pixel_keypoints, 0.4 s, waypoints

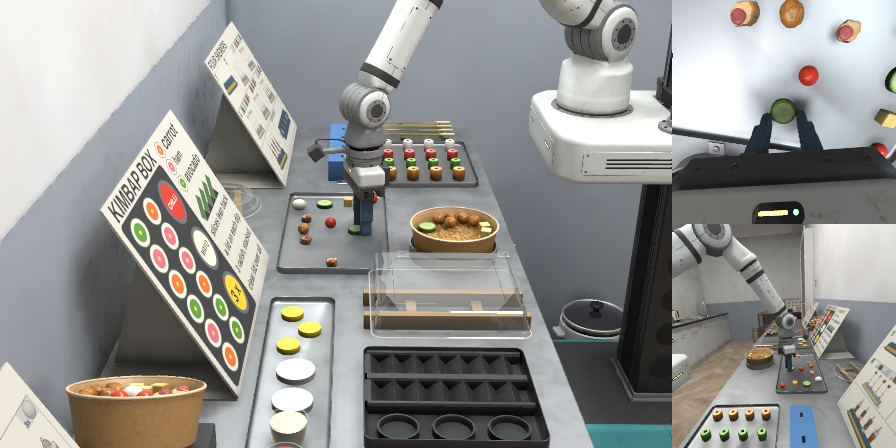R 49 1 1614, -1 92 40, -24 -38 89, 31. Base. Camera 664, 0 -92 -40

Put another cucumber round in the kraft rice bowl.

R535368479535471481532457479
